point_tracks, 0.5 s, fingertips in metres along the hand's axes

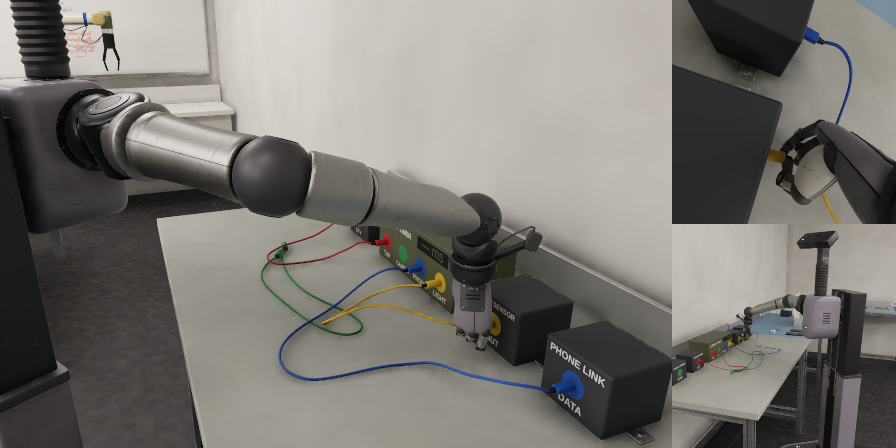R 217 163 837, 16 49 86, -13 87 -47, 0, tips 8 36 86, 16 48 93, 6 38 53, -8 35 47. Base. Camera 1292, -1 -94 -33
0: (480.9, 300.4, 0.735)
1: (475.8, 322.5, 0.842)
2: (475.7, 335.0, 0.833)
3 thumb: (0.008, 0.036, 0.086)
4 index: (0.016, 0.048, 0.093)
5 middle: (0.006, 0.038, 0.053)
6 ring: (-0.008, 0.035, 0.047)
base: (0.000, 0.000, 0.000)

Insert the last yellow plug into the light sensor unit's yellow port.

0: (485.8, 298.3, 0.736)
1: (479.8, 319.7, 0.844)
2: (479.9, 332.5, 0.835)
3 thumb: (0.016, 0.041, 0.085)
4 index: (0.018, 0.035, 0.086)
5 middle: (0.006, 0.037, 0.053)
6 ring: (-0.008, 0.035, 0.048)
